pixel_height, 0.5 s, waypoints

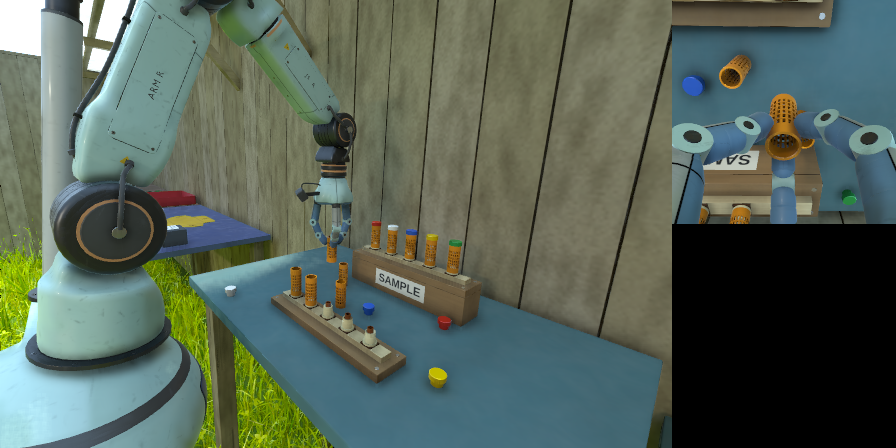R -4 201 709, 0 100 0, -19 0 98, 18, tips 0 -17 146, 14 9 147, -15 8 147. Base. Camera 346, 1 22 97, 100 -2 0

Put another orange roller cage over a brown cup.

R330253150499499500485t500516492i480488487m520489487 B499500500
